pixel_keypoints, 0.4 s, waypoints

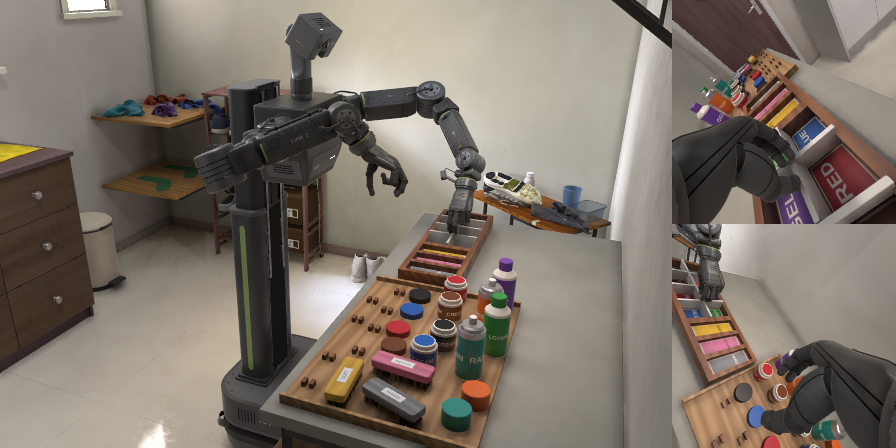R 113 -76 1399, 0 93 37, 100 -1 1, 44, tips 13 11 104, 20 67 105, 5 68 105, -8 34 55, -18 33 50. L 348 13 1762, 0 93 37, 40 -34 85, 16, tips 12 -25 104, 21 -54 105, 5 -53 105, -9 -34 55, -18 -33 50. Base. Camera 734, 0 -93 -37

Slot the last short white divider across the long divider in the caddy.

R550376499536451500560451499t500499500i500500500m500500500r500500500l499500500 L621419509618476506616480510t500500500i500502500m501499501r500500499l500500500 B500500500
